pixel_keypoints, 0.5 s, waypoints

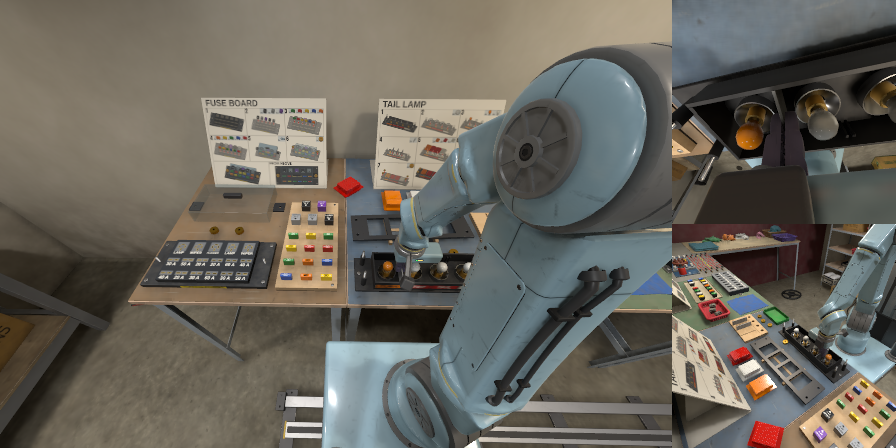R 170 113 609, 0 66 75, 100 2 -1, 2. Base. Camera 575, 0 -66 -76

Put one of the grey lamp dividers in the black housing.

R575521499556563499570563499 B500500500
